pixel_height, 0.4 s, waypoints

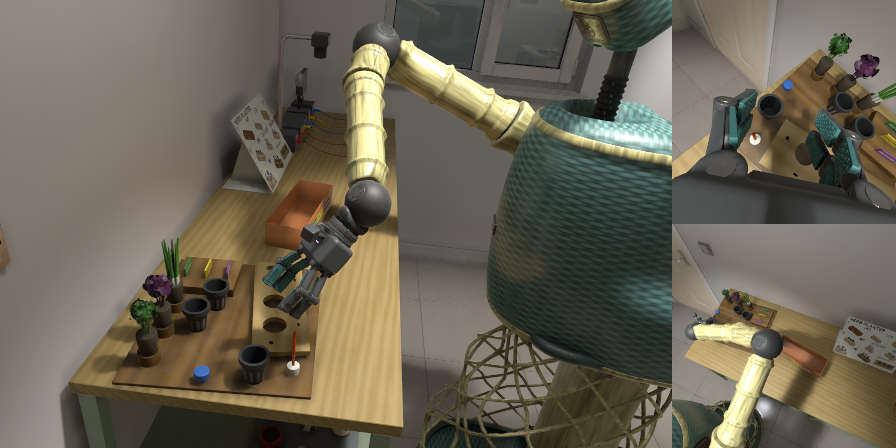R -55 559 758, -62 72 -30, -43 0 90, 75. Base. Camera 735, 4 47 88, 100 -8 0

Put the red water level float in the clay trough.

R291312158500495500459 B500500500
